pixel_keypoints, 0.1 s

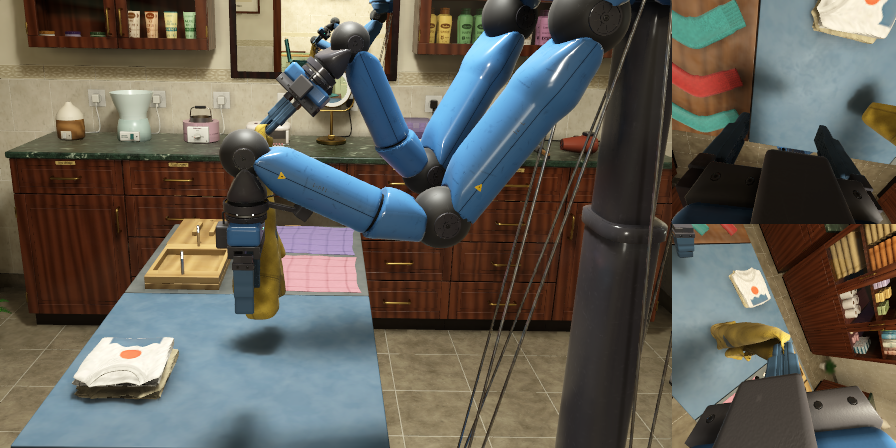R -131 -188 1286, -71 70 8, -71 -71 0, 3. L -140 109 1064, -2 95 30, -2 -30 95, 94. Base. Camera 644, 2 -95 -30

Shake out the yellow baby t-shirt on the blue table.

R475286500435357500428347500
